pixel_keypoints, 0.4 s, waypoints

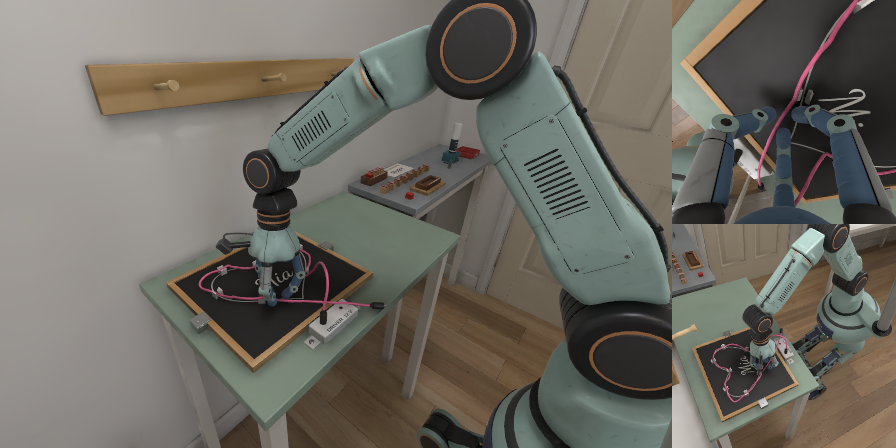R -120 139 645, -5 92 38, 21 -36 91, 22, tips 0 -19 147, 17 10 146, -16 9 146. Base. Camera 1271, 3 -87 -50

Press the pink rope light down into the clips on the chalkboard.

R438529507436618503444598511t500500500i500500500m500500500
